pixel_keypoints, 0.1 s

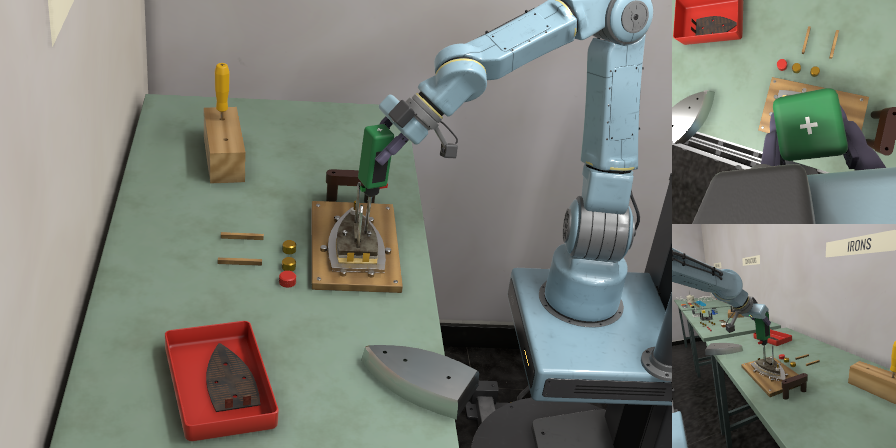R 79 -118 1856, -68 71 15, -41 -55 73, 41. Base. Camera 1165, 6 -83 -56

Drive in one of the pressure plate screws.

R594321501552408502539386498 B500500500
